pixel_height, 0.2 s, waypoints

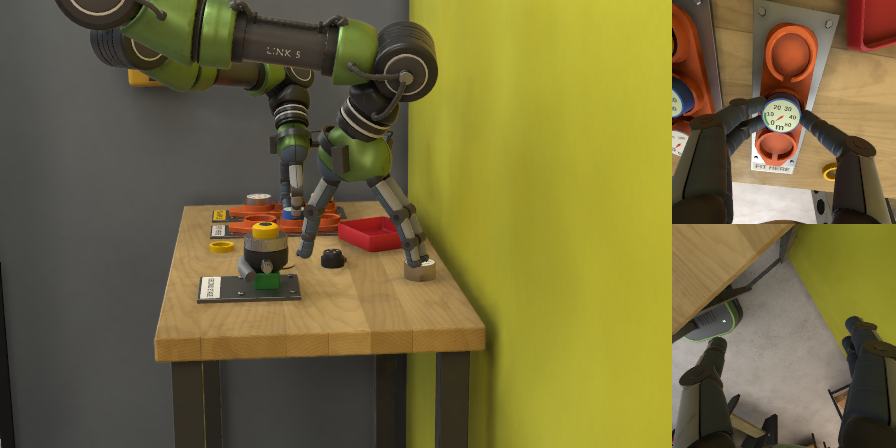R 26 343 1302, 6 100 0, 90 -6 -43, 126, tips 0 -75 146, 12 74 147, -12 74 147. L -77 438 1957, 1 100 2, 14 2 -99, 34, tips 0 24 144, 12 -27 146, -12 -27 146. Base. Camera 481, 0 23 97, 100 1 0

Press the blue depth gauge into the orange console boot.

R359249138500499500500 L294214030500500500486t500479492i500520494m500520494 B500500500
